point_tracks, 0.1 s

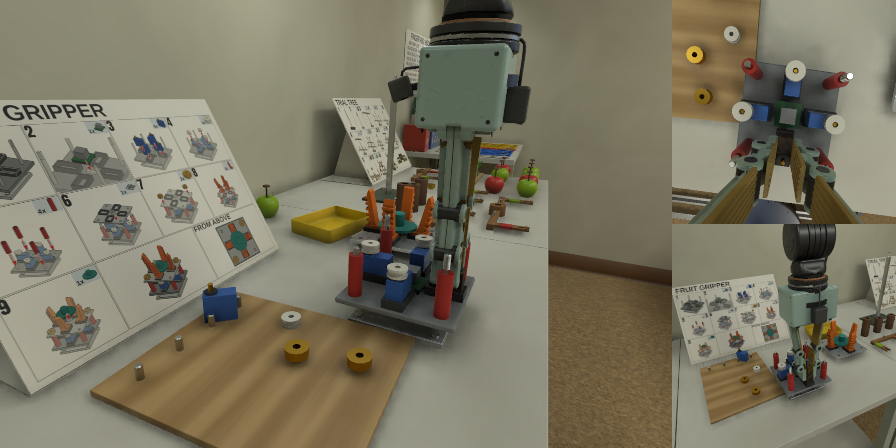R 138 47 488, -2 95 31, 45 -27 85, 19. Base. Camera 278, 2 -95 -31
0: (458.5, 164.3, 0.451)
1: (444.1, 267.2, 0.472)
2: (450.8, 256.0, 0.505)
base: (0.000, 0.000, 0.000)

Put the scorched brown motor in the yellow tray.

0: (458.7, 163.4, 0.451)
1: (445.9, 263.6, 0.480)
2: (449.3, 257.9, 0.497)
